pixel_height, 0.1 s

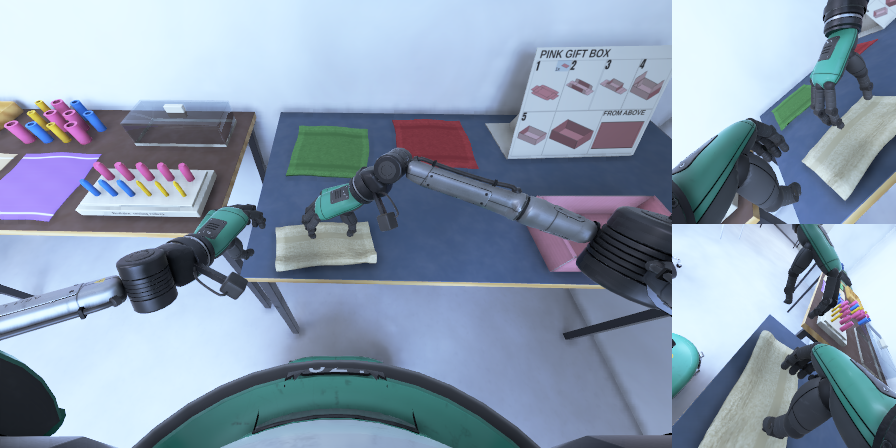R -10 495 313, -3 100 1, -100 -3 -2, 70, tips 15 4 125, 21 89 126, 4 90 125, -12 90 122, -27 88 110. L -171 453 273, 13 94 31, -25 34 -91, 45, tips 15 -17 124, 21 -77 125, 4 -77 125, -13 -77 122, -27 -79 109. Base. Head 0 52. Camera 567, 0 83 56, 100 0 0

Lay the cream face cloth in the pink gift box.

R327234059499494499501t500500500i500500500m500500500r500500500l499504499 L253237114500500500499t500500500i500500500m500500500r500500500 B500500500
